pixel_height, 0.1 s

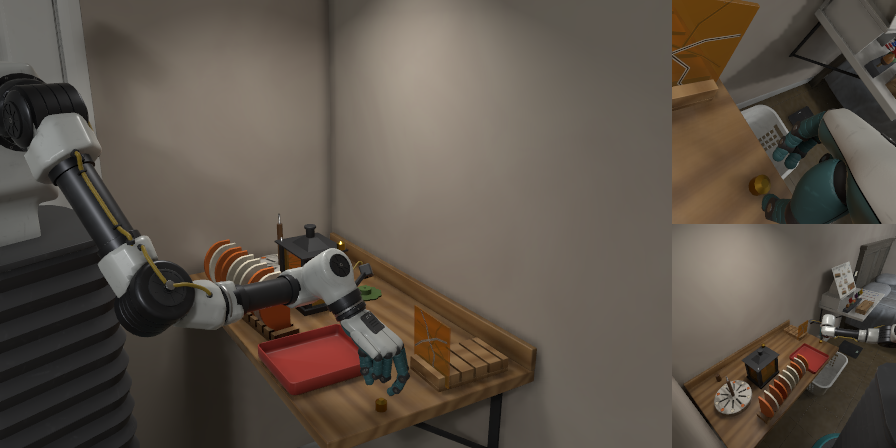R 75 610 983, -1 100 0, 83 0 -56, 33, tips 15 23 124, 24 71 126, 6 71 125, -10 40 66, -22 40 59. Base. Camera 666, 0 30 95, 100 1 0

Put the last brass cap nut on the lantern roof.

R380383051500500499501t499500500i500500500m500500500r500500500l500500499 B500500500
